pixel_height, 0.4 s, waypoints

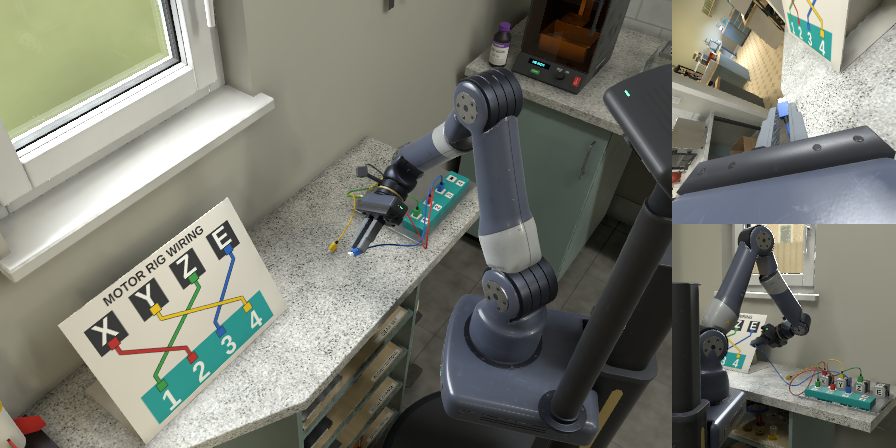R 53 1006 942, -51 43 -74, -55 50 67, 15. Base. Camera 1180, 0 71 71, 100 0 0

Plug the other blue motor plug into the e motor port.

R365220193464544477485
